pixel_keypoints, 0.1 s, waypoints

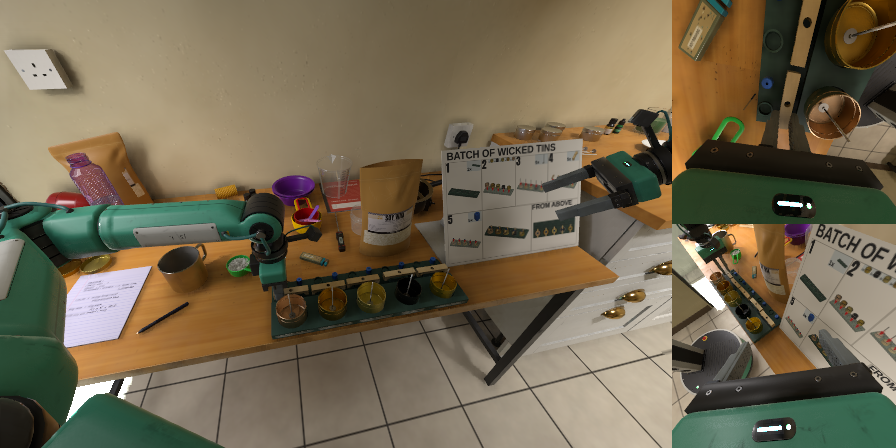R 449 -51 524, -72 34 60, 35 -58 74, 100. L -129 153 590, 0 79 62, 20 60 -77, 15. Base. Head 18 38. Camera 517, 0 -79 -62

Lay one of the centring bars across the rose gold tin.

R802420500727485500710441500 L432505419442575439441565422 B500500500 E499500
